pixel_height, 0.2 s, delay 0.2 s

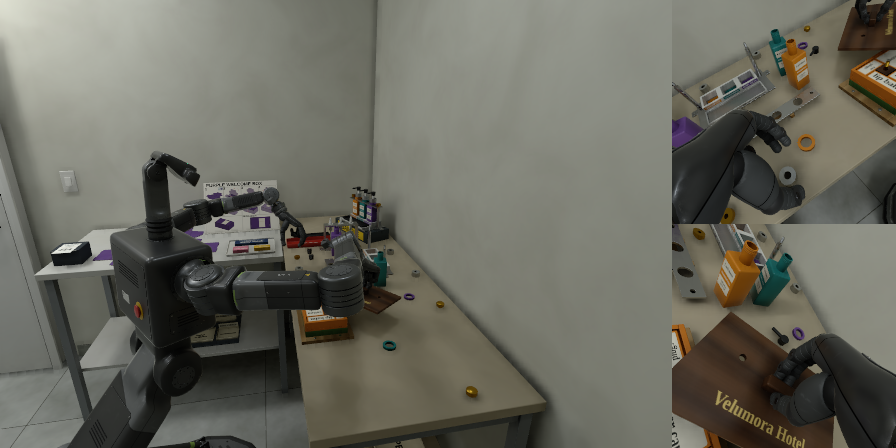R 88 604 1106, 1 100 0, 66 0 75, 10, tips 15 35 124, 23 60 125, 7 60 125, -10 43 56, -22 41 51. L -189 576 1450, -7 94 -34, -100 -7 1, 50, tips 15 -14 125, 24 -79 125, 6 -79 125, -10 -40 66, -21 -39 60. Base. Camera 719, 0 32 95, 100 0 0

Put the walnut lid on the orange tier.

R344287116500532501490t504532484i498483493m499484492r500500500l501499501 L291243143500500500499t500500500i500500500m500500500r500500499l500500500 B500500500
